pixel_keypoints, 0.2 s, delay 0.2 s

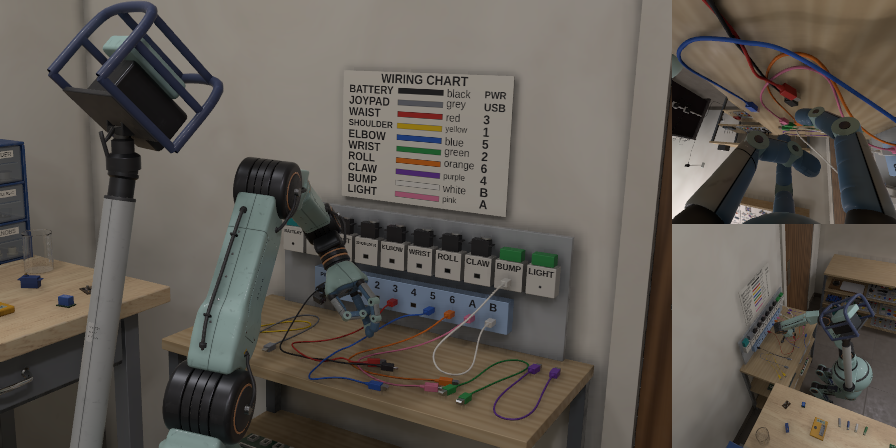R 61 219 1670, 38 87 -30, 91 -29 31, 34, tips 0 28 102, 20 12 146, -20 11 146. Base. Camera 652, 1 -98 -22

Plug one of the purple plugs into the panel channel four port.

R504571477519658495537643497t500500499i500499500m501500500 B500500500
